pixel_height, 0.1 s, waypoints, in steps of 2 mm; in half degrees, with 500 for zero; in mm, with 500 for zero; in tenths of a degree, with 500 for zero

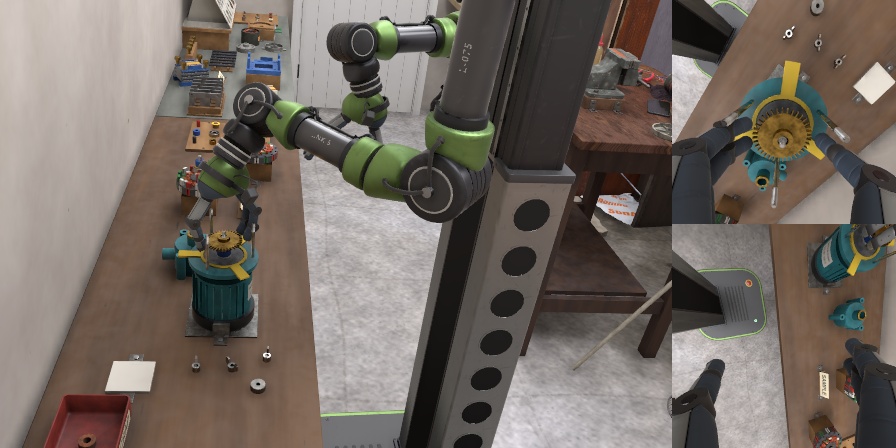R 68 566 1210, -27 95 -15, -96 -28 -9, 126, tips 0 -75 146, 12 74 147, -12 74 147. L -141 630 996, 0 100 0, -79 0 -62, 67, tips 0 42 145, 12 -42 146, -12 -42 146. Base. Camera 1607, 5 51 86, 100 -9 0

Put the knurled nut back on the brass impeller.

R343161520500500501500i500500500m500500500 L222229495500499500501t500500500i500499500m500499500 B500500500
